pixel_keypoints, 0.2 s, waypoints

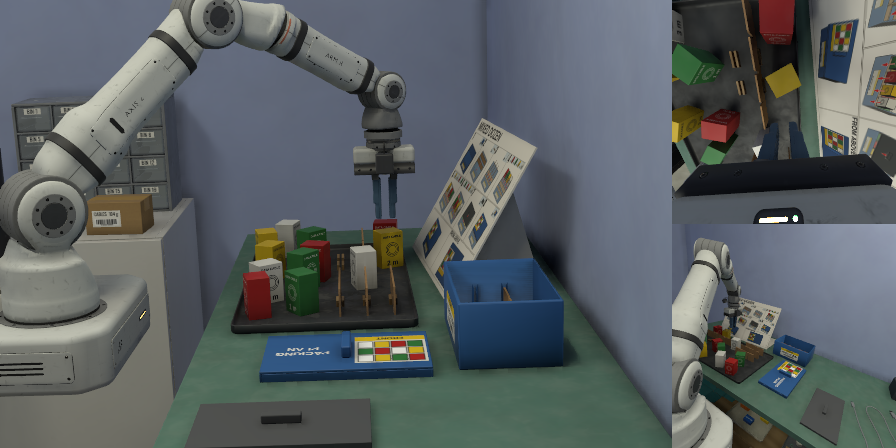R 92 -24 1906, 4 98 21, 100 -4 -2, 14. Base. Camera 520, -4 -98 -22

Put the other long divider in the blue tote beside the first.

R544381514536476514554475514 B499500500
